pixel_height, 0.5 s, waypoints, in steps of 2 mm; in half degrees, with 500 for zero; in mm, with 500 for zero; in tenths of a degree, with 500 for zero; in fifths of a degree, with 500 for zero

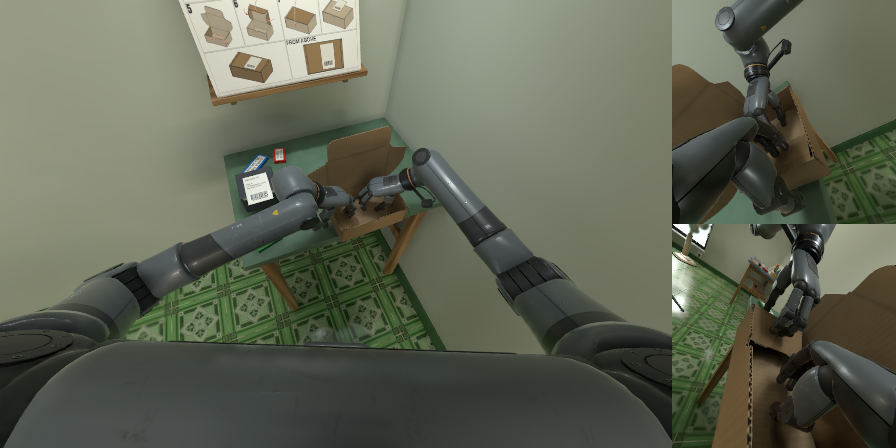R 114 622 455, -23 97 2, -97 -23 9, 26, tips 17 26 123, 25 68 125, 6 68 124, -13 40 67. L 3 577 381, 1 100 2, -83 2 -56, 61, tips 17 -8 124, 27 -85 125, 6 -86 125, -13 -40 66. Base. Head 2 58. Camera 1446, 0 85 53, 100 0 0

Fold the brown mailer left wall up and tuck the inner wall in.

R370209404499500502510t498491502i500500500m500500500r500500500 L335218430498519501499t500500500i500500500m500502500r500500500 B500500500 E499500
